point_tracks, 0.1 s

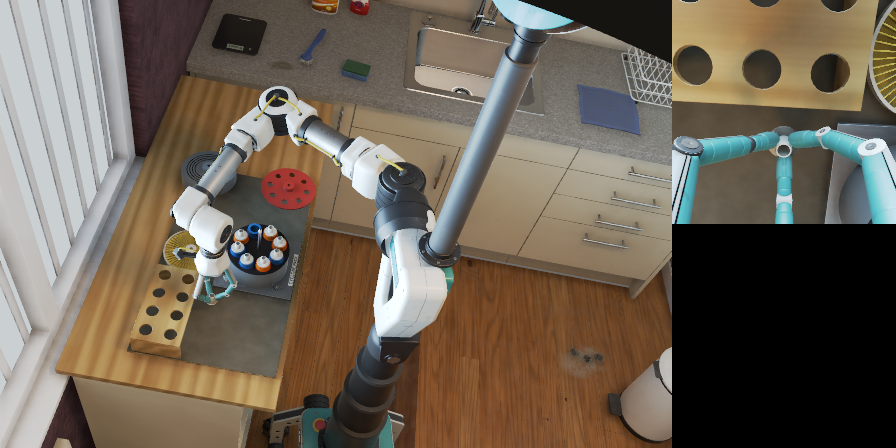R -324 189 1798, -15 62 77, 55 -59 59, 11, tips 0 -12 198, 10 6 199, -10 6 198. Base. Camera 1610, 14 -62 -77
0: (211.2, 269.0, 1.706)
1: (206.9, 299.2, 1.789)
2: (214.7, 291.5, 1.807)
3: (0.000, -0.012, 0.198)
4: (0.010, 0.006, 0.199)
5: (-0.010, 0.006, 0.198)
base: (0.000, 0.000, 0.000)

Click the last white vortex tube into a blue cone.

0: (216.4, 240.9, 1.701)
1: (213.6, 271.4, 1.787)
2: (218.1, 266.2, 1.799)
3: (0.000, -0.001, 0.194)
4: (-0.006, -0.003, 0.192)
5: (0.005, -0.003, 0.192)
